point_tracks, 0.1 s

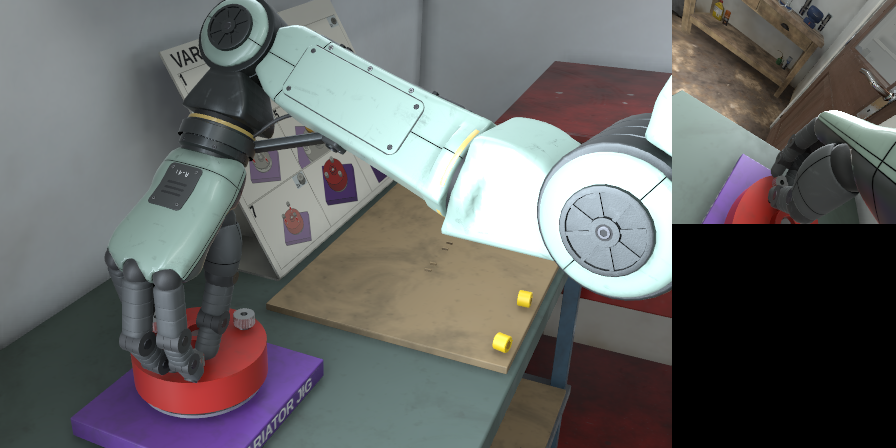R -120 106 666, 0 90 43, -53 37 -77, 10, tips 21 42 148, 30 71 150, 7 70 149, -14 51 68. Camera 1278, 0 -90 -43
0: (180.7, 220.6, 0.614)
1: (204.2, 340.1, 0.677)
2: (180.8, 357.4, 0.655)
3: (0.021, 0.042, 0.148)
4: (0.030, 0.071, 0.150)
5: (0.007, 0.070, 0.149)
6: (-0.014, 0.051, 0.068)

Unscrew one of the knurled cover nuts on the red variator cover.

0: (178.2, 215.9, 0.613)
1: (198.9, 338.8, 0.672)
2: (183.5, 350.6, 0.657)
3: (0.020, 0.058, 0.143)
4: (0.029, 0.063, 0.147)
5: (0.007, 0.064, 0.146)
6: (-0.014, 0.051, 0.067)
